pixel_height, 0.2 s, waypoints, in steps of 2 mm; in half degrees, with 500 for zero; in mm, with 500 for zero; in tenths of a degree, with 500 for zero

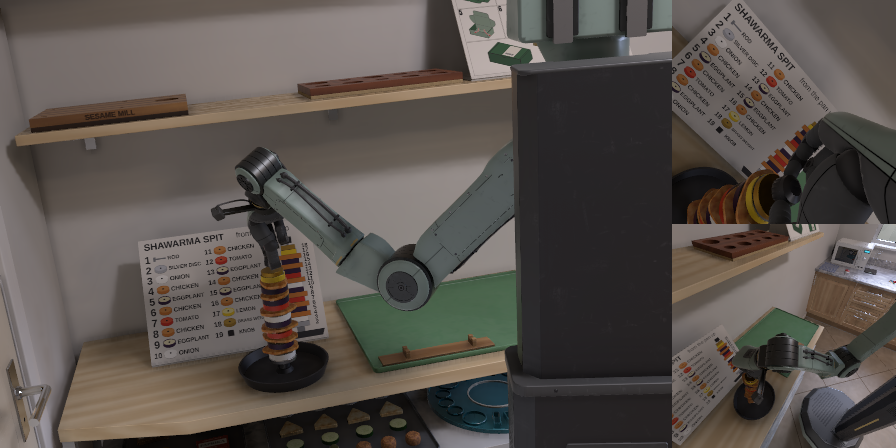R -177 487 1425, 17 99 4, -23 0 97, 14, tips 22 33 129, 23 78 131, 8 53 76, -13 51 68. Base. Camera 1617, -3 28 96, 100 9 0

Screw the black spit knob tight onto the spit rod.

R272264565500459500503t500496500i500502499m500500500r500500500 B500500500
